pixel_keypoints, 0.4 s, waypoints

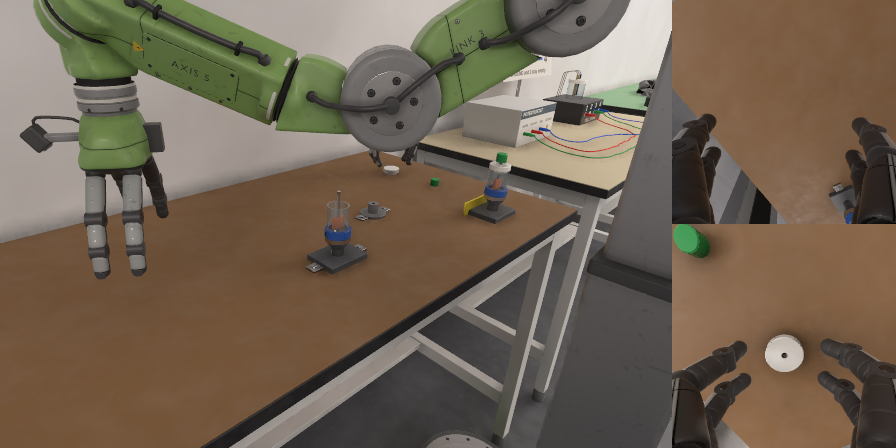R 161 -185 1257, -1 90 43, -97 9 -21, 70, tips 18 -43 146, 18 43 146, -18 43 146, -18 -43 146. L -245 12 536, -1 90 43, -18 -43 89, 126, tips 18 74 147, 18 -74 147, -18 -74 147, -18 74 147. Base. Camera 412, 1 -90 -43

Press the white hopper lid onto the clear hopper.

R558348505564409503544411507t500513500i500487500m500487500r500513500 L281369500 B500500500
